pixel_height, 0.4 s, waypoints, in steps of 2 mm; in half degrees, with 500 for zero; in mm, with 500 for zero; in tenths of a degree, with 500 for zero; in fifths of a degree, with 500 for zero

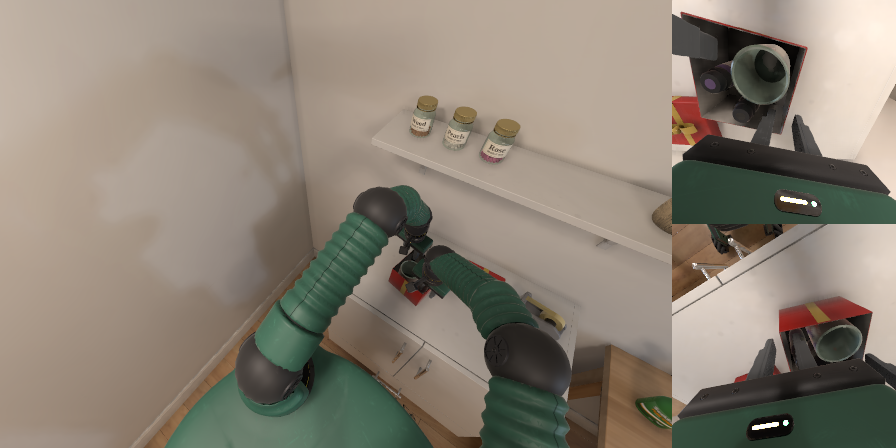R 300 817 372, 17 98 14, -67 1 75, 30. L 274 819 518, 17 97 15, -67 0 74, 30. Base. Head 49 51. Camera 1764, 0 78 62, 100 0 0

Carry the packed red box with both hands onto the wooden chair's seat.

R425291462501500500500 L410254462500500500500
